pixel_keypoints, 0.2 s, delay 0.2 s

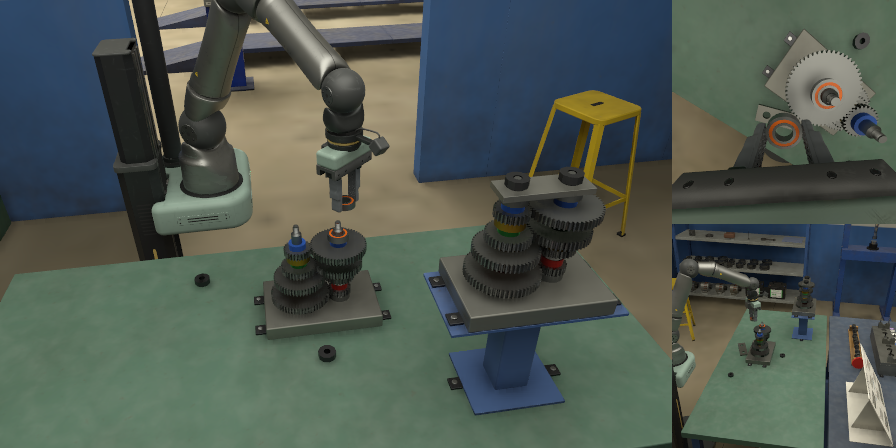R 18 -48 1121, 2 84 55, -64 44 -64, 41. Base. Camera 797, -2 -84 -55

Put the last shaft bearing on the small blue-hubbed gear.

R469390446482467447464484452 B500500500
